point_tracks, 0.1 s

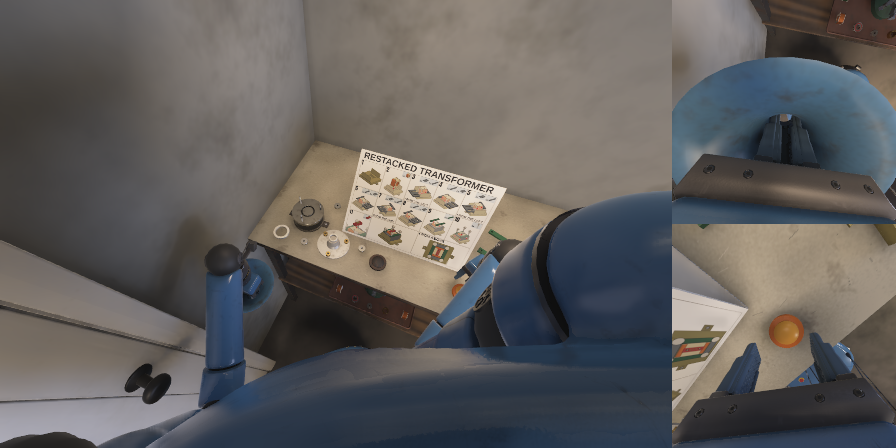R 391 183 748, 3 50 86, 49 75 -45, 67. L -249 201 757, 0 54 84, 92 34 -22, 13. Base. Head -17 57. Camera 798, 0 -54 -84
0: (488.1, 271.3, 0.645)
1: (457.6, 272.9, 0.768)
2: (478.9, 298.2, 0.729)
10: (238.4, 275.9, 0.656)
11: (256.1, 292.9, 0.753)
12: (246.7, 288.5, 0.760)
base: (0.000, 0.000, 0.000)
head: (-0.301, 0.999)

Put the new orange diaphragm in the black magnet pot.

0: (487.7, 273.4, 0.659)
1: (457.2, 276.0, 0.780)
2: (478.1, 301.0, 0.739)
10: (238.3, 275.8, 0.656)
11: (256.7, 293.1, 0.752)
12: (245.9, 288.1, 0.761)
